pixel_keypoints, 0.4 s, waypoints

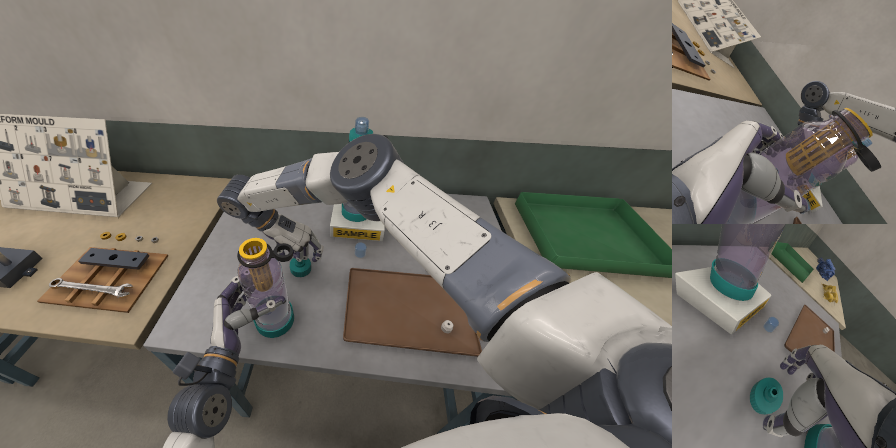R -97 79 741, 0 72 69, 100 6 -6, 71, tips 15 4 125, 24 90 126, 6 90 125, -10 41 66, -22 39 59. L -147 128 582, 71 -51 49, 70 50 -51, 77, tips 16 3 126, 21 -90 127, 5 -90 126, -12 -90 122, -28 -90 109. Base. Head -25 44. Camera 632, 0 -72 -69

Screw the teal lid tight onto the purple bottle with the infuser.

R458508536449554532477557533t499508500i500495500m500492500r501500500l500500500 L374653504440612511416576498t496476502i500510501m500510499r500505500l500500500 B500500500
